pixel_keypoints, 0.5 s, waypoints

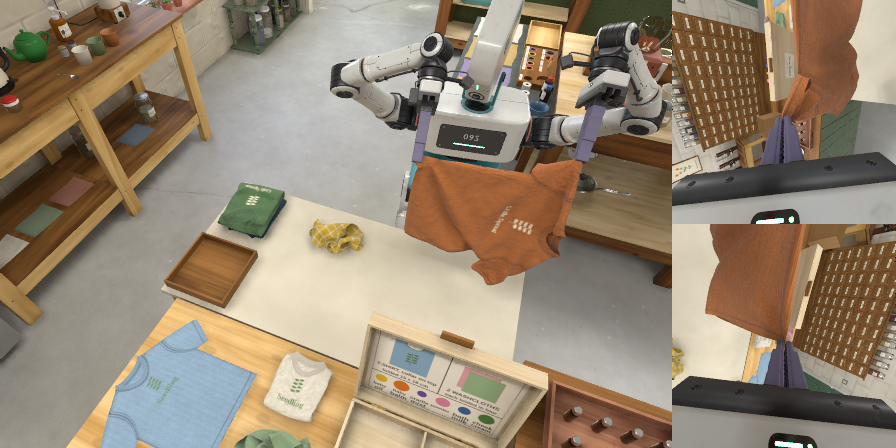R 195 -159 1010, -17 98 5, -15 2 -99, 3. L 531 -146 914, -26 96 6, 15 -2 99, 3. Base. Camera 2018, 0 -64 -76

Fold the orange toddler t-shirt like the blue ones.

R590325500580401503581398496 L759317501739400504746397497 B502500415
